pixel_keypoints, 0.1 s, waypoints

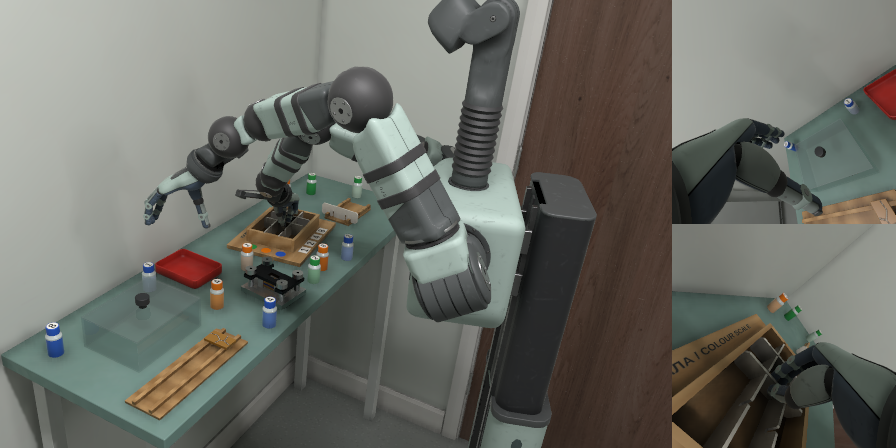R -136 -7 1725, -1 82 57, 35 -53 78, 1, tips 13 31 105, 20 45 106, 6 45 106, -8 35 48. L -287 -8 1203, -8 89 45, 99 13 -10, 81, tips 13 10 103, 18 -89 104, 3 -89 105, -11 -90 102. Base. Camera 825, 8 -89 -45

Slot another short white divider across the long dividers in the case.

R448427497446492494452482500t500494500i500507499m500507499r500500502 L342401500 B500500500
